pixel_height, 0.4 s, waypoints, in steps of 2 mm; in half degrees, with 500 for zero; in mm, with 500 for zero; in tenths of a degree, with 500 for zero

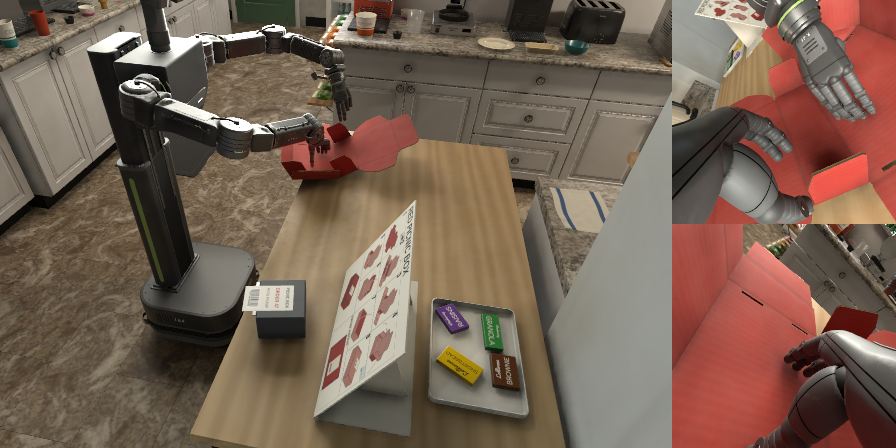R -50 864 1436, 2 100 2, 25 -3 97, 81, tips 13 -8 103, 18 89 104, 4 90 105, -11 90 102, -24 88 86. L 38 752 1559, 17 98 4, -18 0 98, 44, tips 13 -11 104, 20 -67 105, 5 -68 105, -8 -33 55, -18 -33 50. Base. Camera 1757, 2 63 77, 100 -3 0

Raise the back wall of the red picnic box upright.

R315159442497500502500t499502500i500500500m500500501r500500500l500500500 L340117496500500497491t500495500i500505500m500505500l499500499 B500500500
